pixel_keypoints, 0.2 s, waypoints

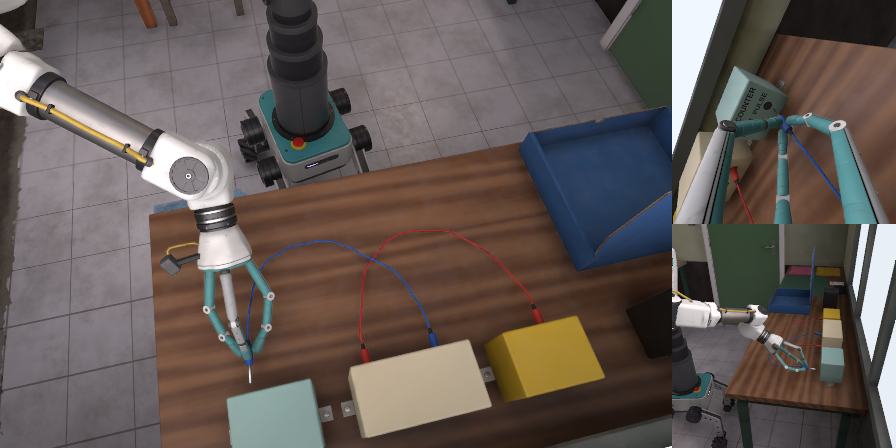R -141 199 715, 17 96 22, -13 -20 97, 9, tips 0 -9 199, 10 5 199, -12 5 199. Base. Camera 781, 0 -43 -90

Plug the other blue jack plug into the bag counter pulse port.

R395582499411692505412684493t500502499i491498497m508498498 B500500500
